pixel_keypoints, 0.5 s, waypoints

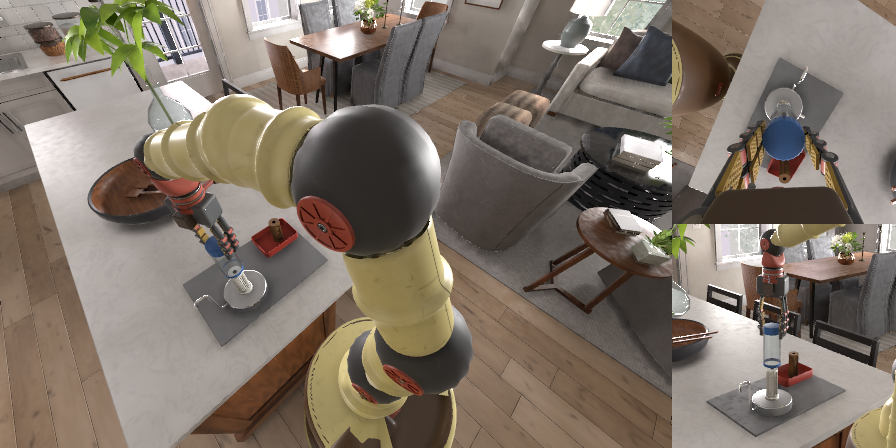R -303 56 657, -1 63 78, -96 -22 17, 56. Camera 834, 0 -63 -77

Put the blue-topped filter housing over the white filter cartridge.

R377514591402556581381547577
